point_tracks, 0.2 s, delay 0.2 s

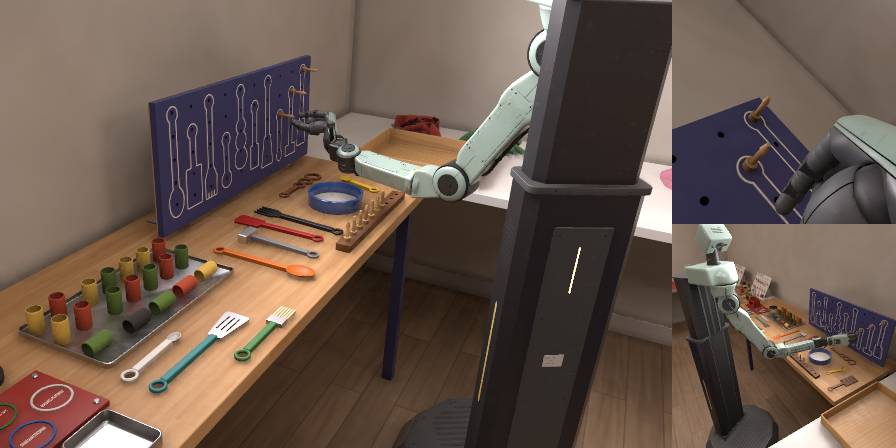R -113 -330 1992, -89 -23 38, 44 -59 67, 12, tips 19 34 148, 20 79 150, 8 52 89, -13 49 80. Base. Camera 744, 5 -91 -42
0: (333.0, 124.8, 1.946)
1: (296.6, 120.7, 1.981)
2: (301.5, 115.8, 2.003)
3: (0.019, 0.034, 0.148)
4: (0.020, 0.079, 0.150)
5: (0.008, 0.052, 0.089)
6: (-0.013, 0.049, 0.080)
base: (0.000, 0.000, 0.000)

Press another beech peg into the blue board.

0: (355.7, 125.6, 1.930)
1: (316.9, 130.2, 1.949)
2: (318.7, 123.3, 1.969)
3: (0.019, 0.033, 0.149)
4: (0.020, 0.078, 0.150)
